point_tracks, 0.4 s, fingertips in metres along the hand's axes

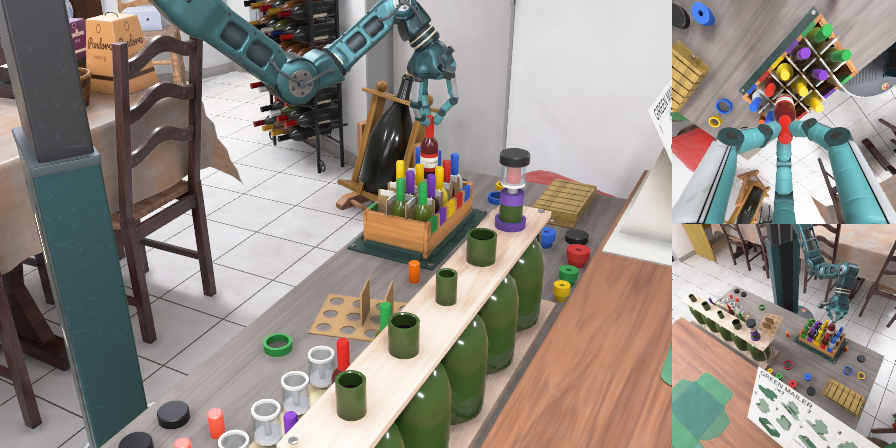R 200 -224 1568, 4 89 45, -97 -8 25, 11, tips 0 -13 152, 13 8 151, -12 7 151. Base. Camera 751, -4 -90 -44
0: (430.5, 60.4, 1.515)
1: (436.9, 117.1, 1.564)
2: (422.1, 116.5, 1.572)
3 thumb: (0.000, -0.013, 0.152)
4 index: (0.013, 0.008, 0.151)
5 middle: (-0.012, 0.007, 0.151)
base: (0.000, 0.000, 0.000)

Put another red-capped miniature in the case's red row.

0: (429.6, 90.6, 1.543)
1: (435.8, 145.3, 1.593)
2: (421.7, 144.6, 1.600)
3 thumb: (0.000, 0.010, 0.139)
4 index: (-0.014, -0.008, 0.132)
5 middle: (0.014, -0.008, 0.132)
